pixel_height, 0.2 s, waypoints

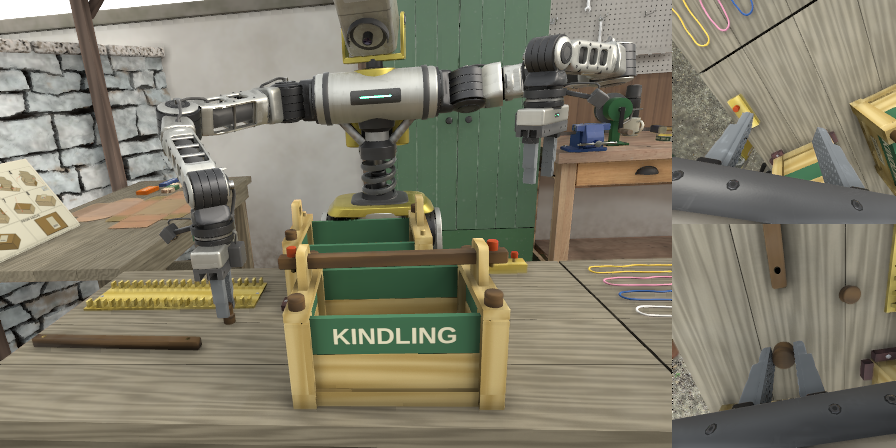R -216 346 674, 0 100 0, 3 0 100, 22. L 370 176 803, 0 100 0, -73 0 -68, 67. Base. Camera 433, -2 30 95, 100 7 0

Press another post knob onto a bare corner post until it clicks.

R230273144500500500478 L538172257 B500500500
